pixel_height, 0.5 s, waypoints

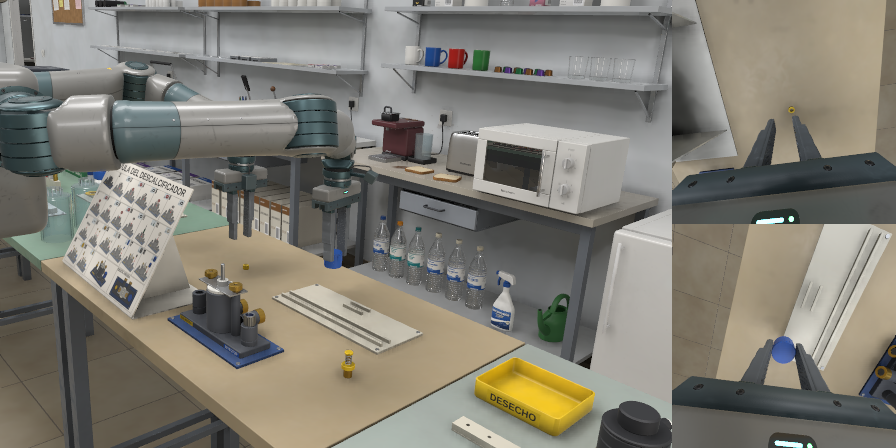R 21 486 1407, 2 100 1, -60 1 -80, 41. L -221 487 1533, -1 100 0, 74 1 67, 32. Base. Camera 590, 1 28 96, 100 -5 0

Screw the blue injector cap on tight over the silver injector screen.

R306254141499467501493 L245249053501500499500 B500500500
